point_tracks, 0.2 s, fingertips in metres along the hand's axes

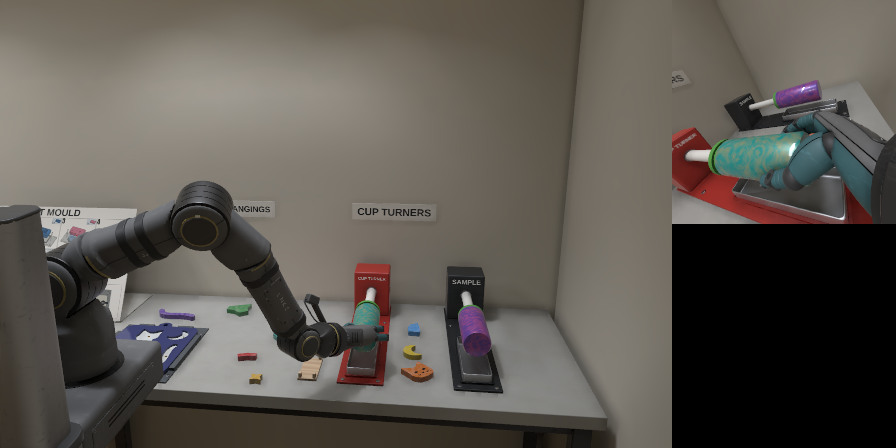R 61 230 1233, 13 13 98, 99 3 -13, 50, tips 12 7 105, 19 69 105, 4 70 105. Base. Camera 613, -1 -97 -25
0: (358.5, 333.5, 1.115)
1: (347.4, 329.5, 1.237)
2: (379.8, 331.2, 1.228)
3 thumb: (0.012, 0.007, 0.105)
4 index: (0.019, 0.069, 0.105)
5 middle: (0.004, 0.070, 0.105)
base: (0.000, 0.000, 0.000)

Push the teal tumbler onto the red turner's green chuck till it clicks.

0: (358.9, 329.9, 1.128)
1: (351.2, 326.4, 1.250)
2: (376.6, 327.8, 1.243)
3 thumb: (0.020, 0.066, 0.075)
4 index: (0.017, 0.029, 0.089)
5 middle: (0.004, 0.045, 0.097)
